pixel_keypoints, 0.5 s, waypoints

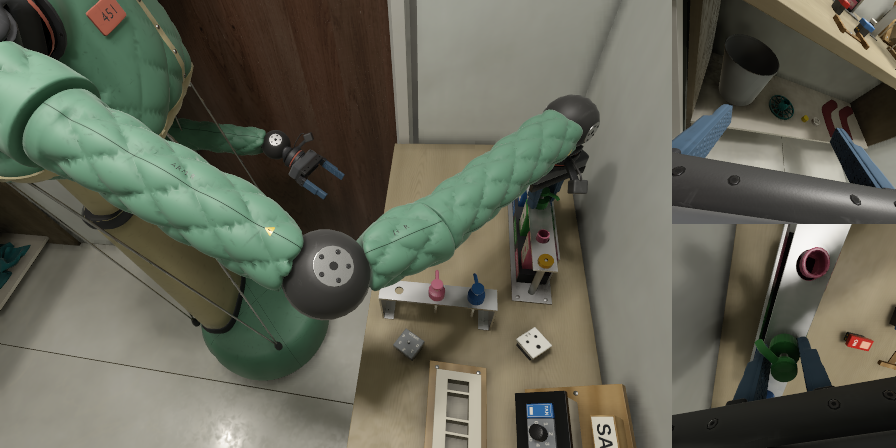R 430 -53 873, 17 58 80, -93 36 -6, 31. L -13 -119 1259, 81 58 -4, -43 55 -71, 110. Base. Camera 1693, -17 -57 -80

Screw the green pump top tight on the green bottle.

R717401501711437521695486479 L463406500 B500500500
